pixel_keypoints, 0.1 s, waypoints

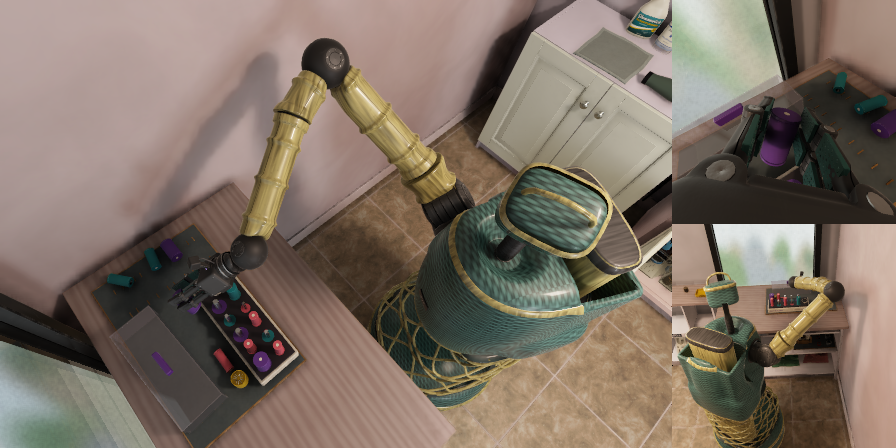R -384 181 1070, -79 51 33, -6 -61 79, 37. Base. Camera 1212, 3 -47 -88

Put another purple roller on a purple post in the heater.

R412585524373635493369612481 B500500500
